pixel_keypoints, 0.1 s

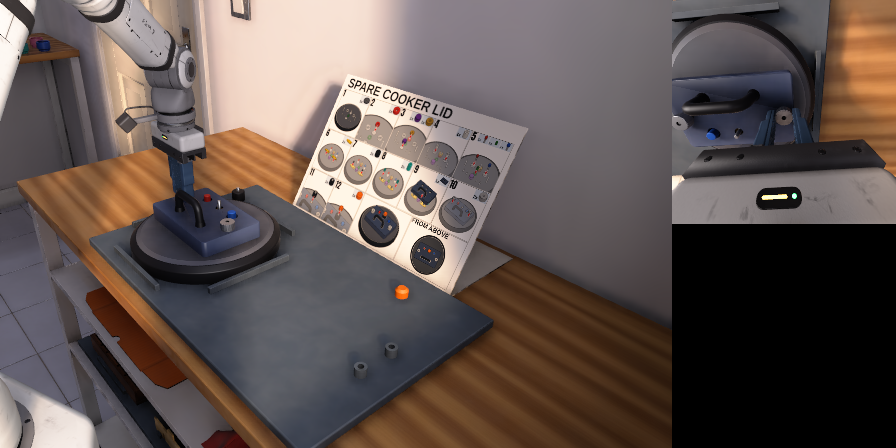R -285 -66 1050, -3 87 48, -68 -37 63, 23. Base. Camera 557, 3 -87 -48

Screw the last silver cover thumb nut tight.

R341354500347450505347443495 B500500500
